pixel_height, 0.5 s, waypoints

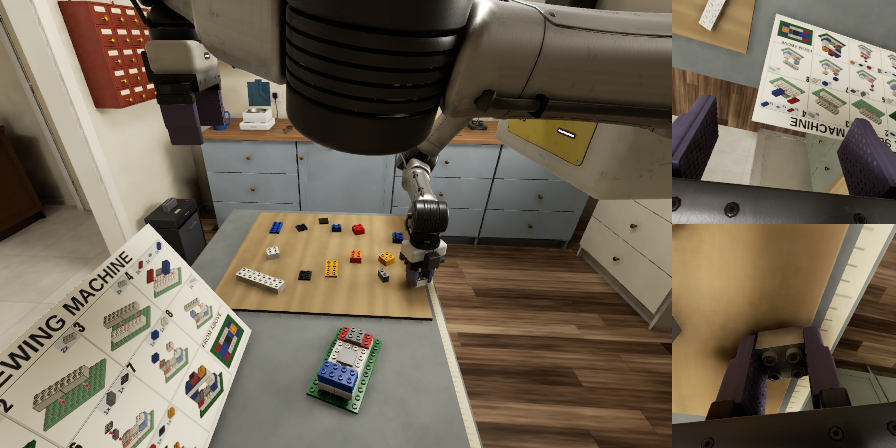R 207 522 635, 0 100 0, 94 0 33, 31. L -191 107 461, 0 100 0, 3 0 -100, 94. Base. Camera 549, 0 50 87, 100 0 0

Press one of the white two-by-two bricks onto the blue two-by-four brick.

R413277046500506500469 B500500500
